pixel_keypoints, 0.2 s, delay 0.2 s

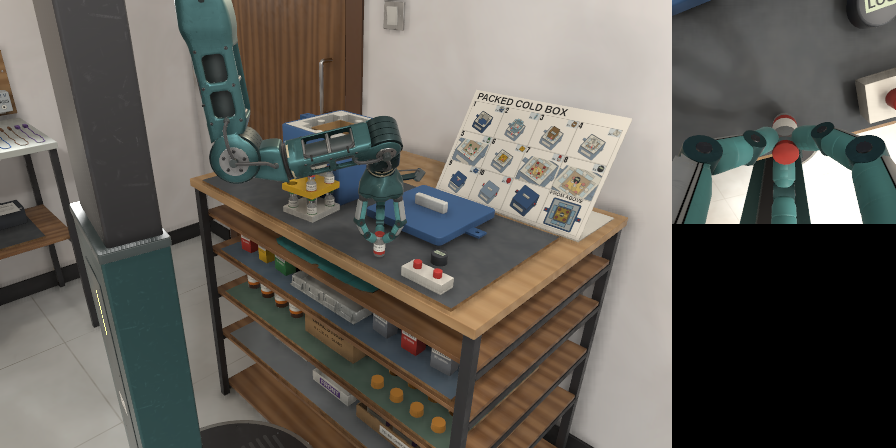R 93 22 1124, 1 90 44, -9 43 -90, 14, tips 0 -14 152, 14 8 151, -14 8 152. Base. Camera 1438, 0 -90 -44

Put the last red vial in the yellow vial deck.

R524392514522470507522475519t500512494i485492492m515492492 B500500500
